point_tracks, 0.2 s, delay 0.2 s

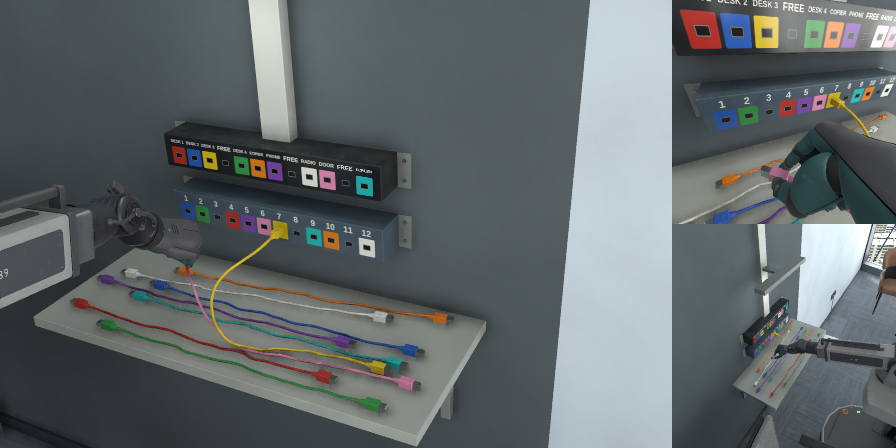R -297 56 1467, -20 51 84, 93 -18 33, 0, tips 16 45 120, 16 67 122, 7 33 71, -8 29 64, -17 31 56. Base. Camera 820, -5 -89 -46
0: (178.6, 220.3, 1.367)
1: (171.4, 254.0, 1.464)
2: (182.0, 252.0, 1.470)
3: (0.016, 0.045, 0.120)
4: (0.016, 0.067, 0.122)
5: (0.007, 0.033, 0.071)
6: (-0.008, 0.029, 0.064)
7: (-0.017, 0.031, 0.056)
base: (0.000, 0.000, 0.000)

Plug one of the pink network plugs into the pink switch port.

0: (193.5, 212.4, 1.354)
1: (197.6, 244.5, 1.459)
2: (208.3, 243.9, 1.460)
3: (0.020, 0.074, 0.102)
4: (0.021, 0.034, 0.109)
6: (-0.009, 0.029, 0.062)
7: (-0.016, 0.031, 0.058)
